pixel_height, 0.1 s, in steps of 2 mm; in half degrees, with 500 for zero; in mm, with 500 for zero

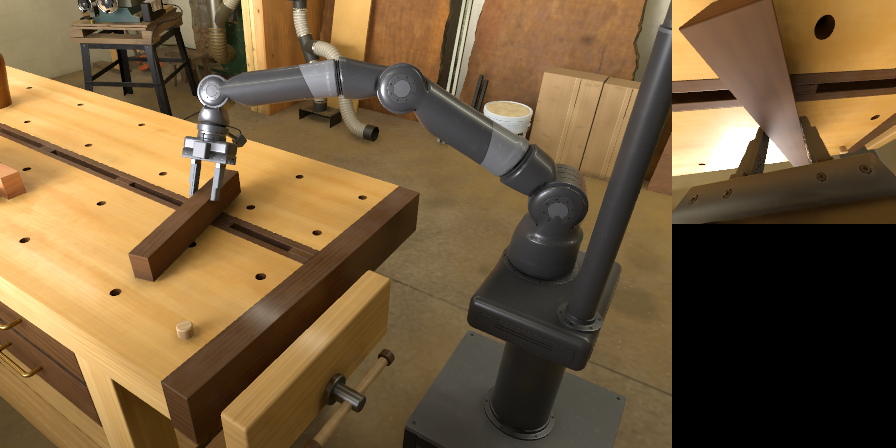R -295 589 1027, -15 88 -45, 94 -1 -33, 45. Camera 1585, 0 55 84, 100 0 0

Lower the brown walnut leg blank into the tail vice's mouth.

R201177518508500497490
